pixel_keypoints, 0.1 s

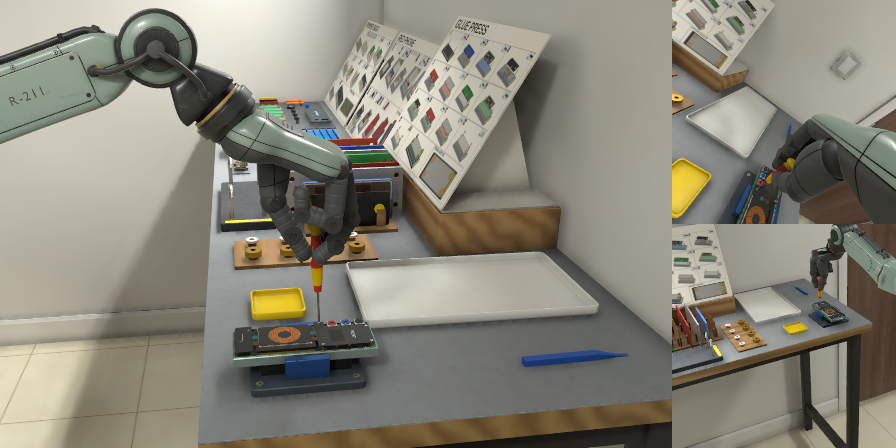R -25 24 756, 10 93 36, 99 -13 6, 1, tips 22 44 148, 31 66 150, 8 62 149, -14 50 69. Base. Camera 425, 0 -94 -35

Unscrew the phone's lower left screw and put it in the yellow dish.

R466378494471537497485532501t501506498i498494498m500500500r500500500 B500500500
